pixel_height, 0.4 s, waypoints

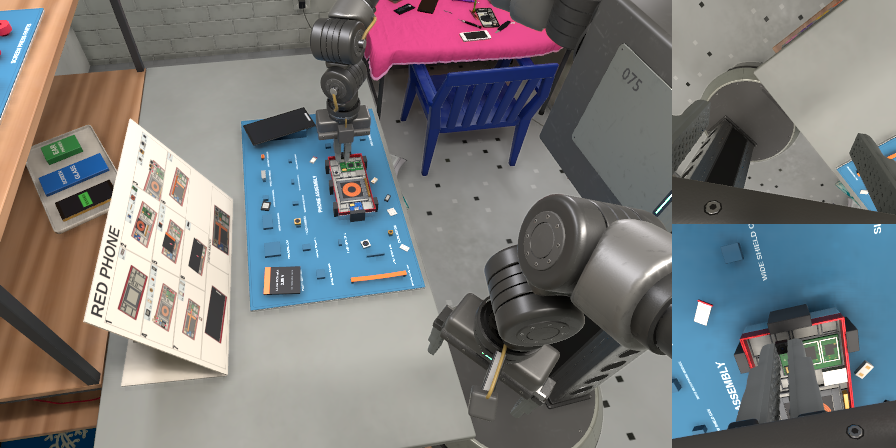R 18 783 781, 0 100 0, 99 0 15, 8. L 178 592 206, 0 100 0, -76 0 65, 110. Base. Camera 836, 0 80 60, 100 0 0

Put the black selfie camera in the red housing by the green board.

R341156043501500500497 L476373245501502500500 B500500500
